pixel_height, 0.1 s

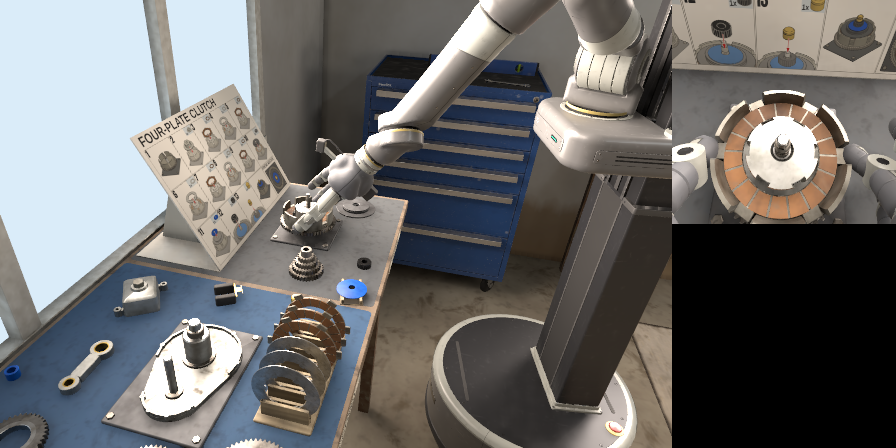R -39 515 932, -64 75 17, 26 0 97, 110, tips 0 -70 176, 30 98 175, 0 63 178, -30 98 175. Camera 570, 2 51 86, 100 -4 0

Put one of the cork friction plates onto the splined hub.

R310211053500500500485t500502500i500500500m500497500r500500500
